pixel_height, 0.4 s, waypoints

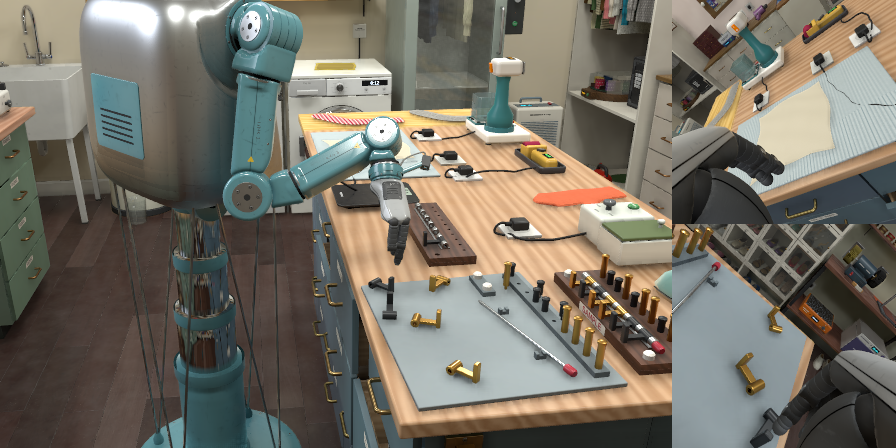R 110 531 1170, 0 100 1, 5 1 -100, 12, tips 15 28 124, 15 66 126, 7 44 74. L -222 410 2017, 0 100 0, -85 0 -52, 96, tips 15 12 123, 21 -106 124, 4 -106 125. Base. Camera 632, 0 37 93, 100 0 0

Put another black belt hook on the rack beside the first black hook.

R390276073499515500501t500499501i500500500m500500500 L261098221 B500500500
